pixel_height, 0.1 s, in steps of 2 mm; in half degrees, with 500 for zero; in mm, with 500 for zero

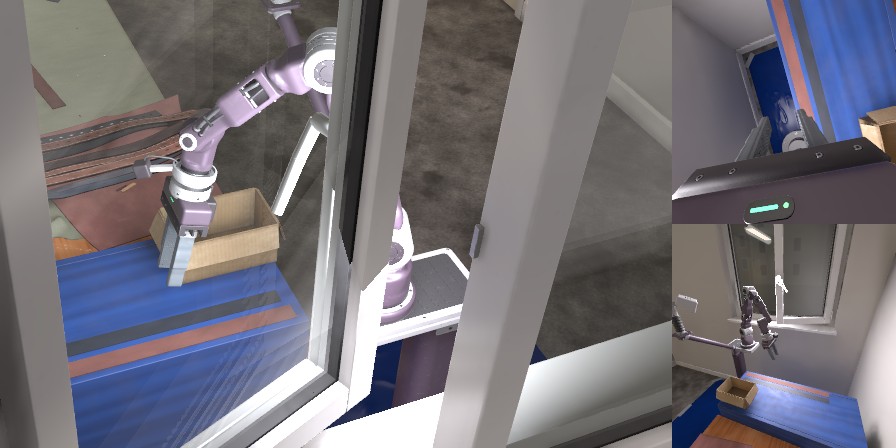R -179 1168 1272, -20 96 -20, -37 12 92, 44. Camera 2198, 5 64 77, 100 -8 0

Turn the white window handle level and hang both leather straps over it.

R174250544491506481503
